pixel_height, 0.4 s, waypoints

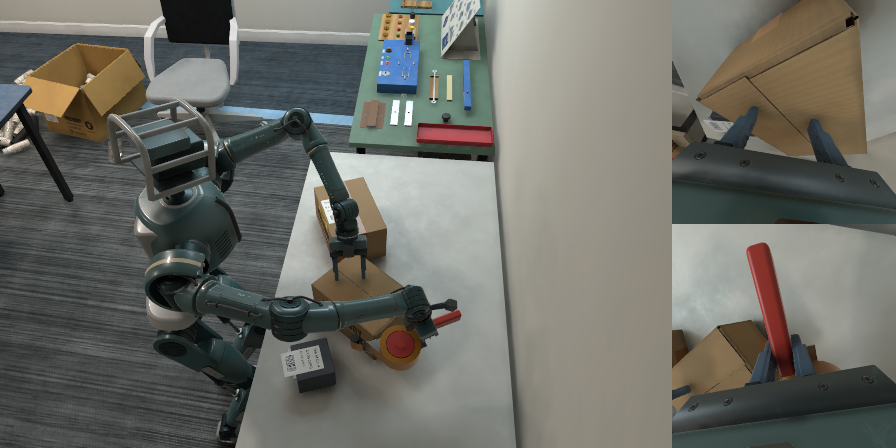R 191 1292 799, 22 95 22, 34 14 -93, 22. L -8 1333 1019, 4 88 -47, 100 -2 3, 70. Base. Camera 1496, -3 73 68, 100 4 0

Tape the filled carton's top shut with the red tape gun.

R424320234548462482478 L348277151501501503499 B500500500
